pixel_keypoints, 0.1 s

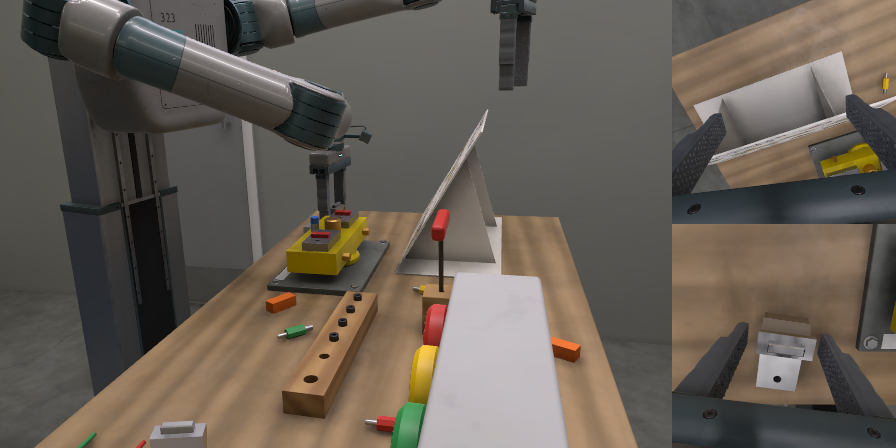R -7 -11 1334, 4 96 27, -41 27 -87, 74. L 331 -264 1056, 4 96 27, -46 26 -85, 128. Base. Camera 387, -4 -96 -27

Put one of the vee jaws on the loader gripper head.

R494424502504492502488507503 L679185500 B500500500
